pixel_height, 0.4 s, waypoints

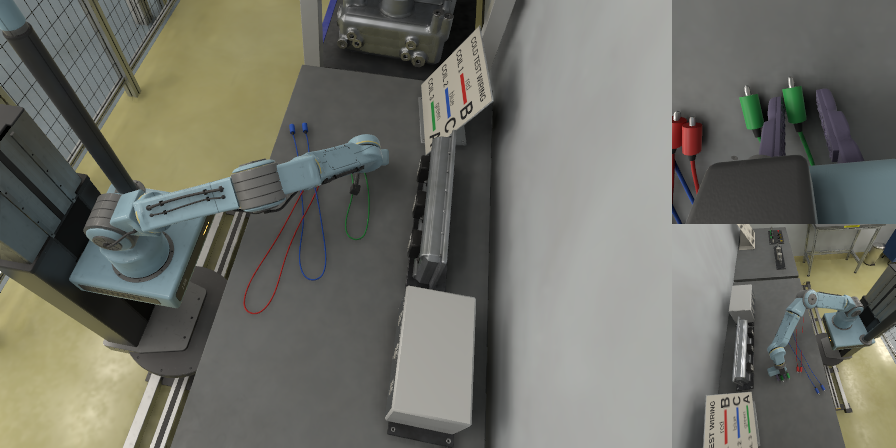R 70 1044 841, -2 82 56, 100 0 4, 28. Base. Camera 1061, 0 86 51, 100 0 0

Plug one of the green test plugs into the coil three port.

R358159017500500500472 B500500500
